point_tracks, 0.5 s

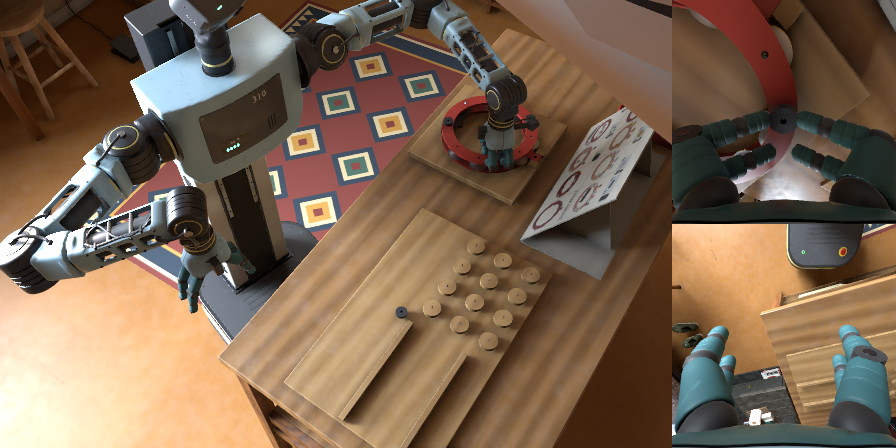R -228 110 1217, 7 58 81, 78 -54 32, 112, tips 19 -66 131, 19 66 131, -19 66 131, -19 -66 131. L 384 -154 1549, 8 57 82, 9 81 -58, 21, tips 19 18 109, 19 -19 109, -19 -15 107, -19 15 106. Base. Camera 1248, -7 -58 -81
0: (201.1, 245.7, 1.120)
1: (186.9, 299.8, 1.196)
2: (244.6, 261.1, 1.238)
3: (0.019, -0.066, 0.131)
4: (0.019, 0.066, 0.131)
5: (-0.019, 0.066, 0.131)
6: (-0.019, -0.066, 0.131)
10: (498.8, 125.6, 1.451)
11: (494.1, 166.2, 1.538)
12: (490.2, 153.7, 1.561)
13: (0.019, 0.018, 0.109)
14: (0.019, -0.019, 0.109)
15: (-0.019, -0.015, 0.107)
16: (-0.019, 0.015, 0.106)
base: (0.000, 0.000, 0.000)

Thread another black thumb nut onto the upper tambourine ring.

0: (200.9, 245.7, 1.120)
1: (186.9, 299.9, 1.197)
2: (244.5, 261.0, 1.238)
10: (499.0, 122.1, 1.458)
11: (490.3, 160.0, 1.550)
12: (494.5, 153.0, 1.562)
13: (0.019, 0.015, 0.108)
14: (0.019, -0.015, 0.107)
15: (-0.019, -0.016, 0.107)
16: (-0.019, 0.016, 0.107)
